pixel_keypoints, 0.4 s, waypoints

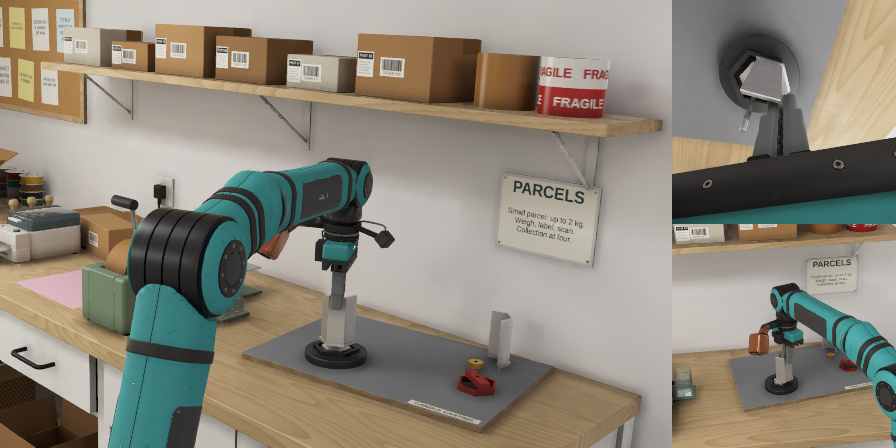R 3 144 1560, -6 97 22, -18 20 -96, 2. Camera 1471, 5 -98 -22

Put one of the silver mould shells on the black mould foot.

R502522503500613501498617505
